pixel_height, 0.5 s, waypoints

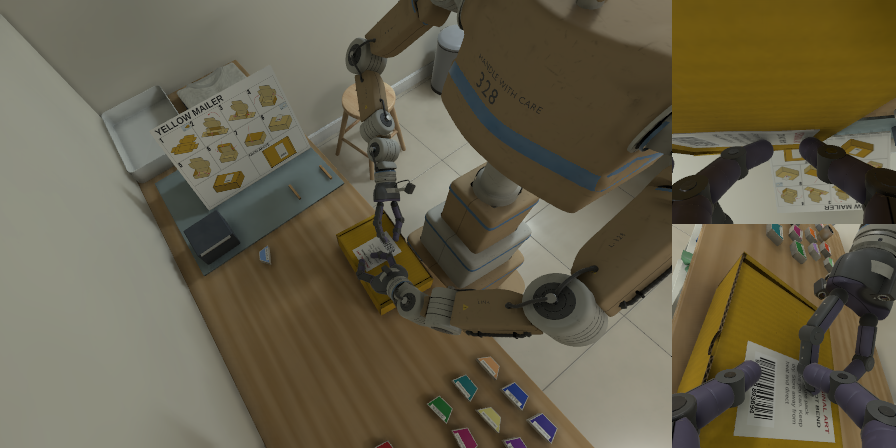R 51 841 406, 2 49 -87, -66 -65 -38, 30, tips 0 -25 146, 0 22 147. L -8 862 352, -42 56 71, -87 -3 -49, 18, tips 0 19 146, 0 -15 146. Base. Camera 950, -10 88 47, 99 11 0

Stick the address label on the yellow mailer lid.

R386237110500500500498t500502500i500501500 L373257099499503498511t500506501i500496501 B500500500
